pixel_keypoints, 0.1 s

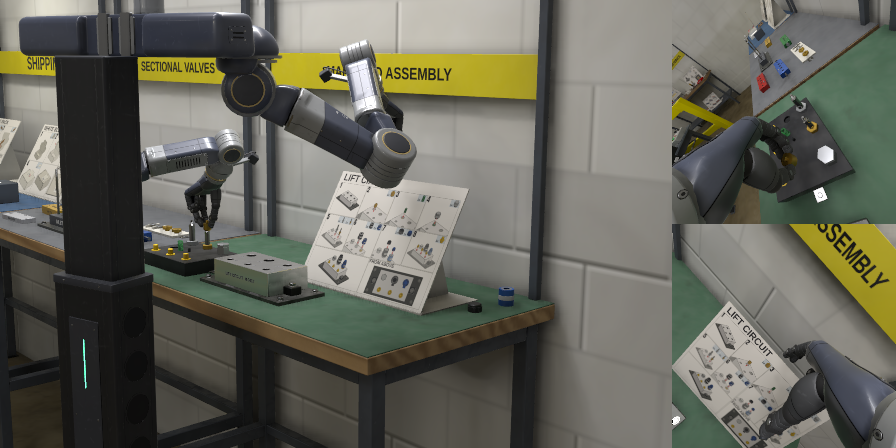R 95 -173 2177, 0 98 18, 54 -15 83, 96, tips 15 -12 123, 24 105 124, 6 106 125, -10 40 66, -21 39 60. L -335 -5 2469, 0 98 18, 71 13 -69, 14, tips 15 -33 124, 24 -62 125, 6 -62 125, -10 -42 56, -22 -42 51. Base. Camera 571, 0 -98 -18

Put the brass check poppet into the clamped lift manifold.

R541309500527390500552384500t500500500i500500500m500500500r500500500l500500500 L384432483388502485384500482t501485495i498508498m500507497r500500499l500500500 B500500500
